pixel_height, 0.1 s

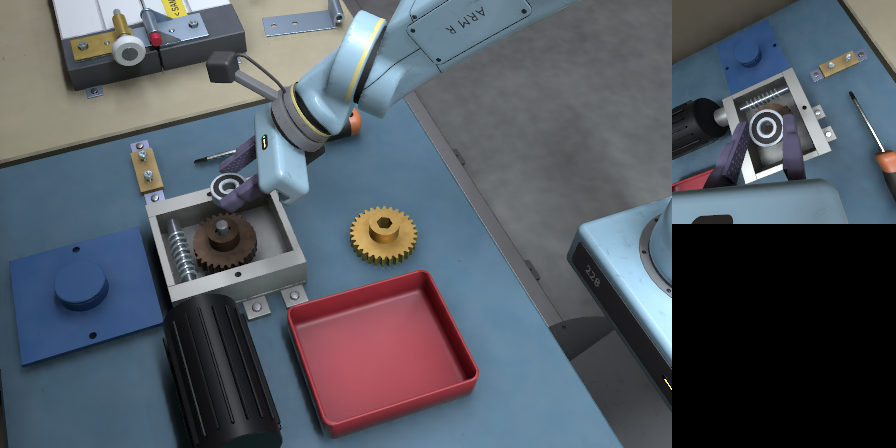R -108 586 536, -75 66 -9, -12 0 99, 38. Camera 698, 0 78 62, 100 0 0

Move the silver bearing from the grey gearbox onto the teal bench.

R263145115500490499488
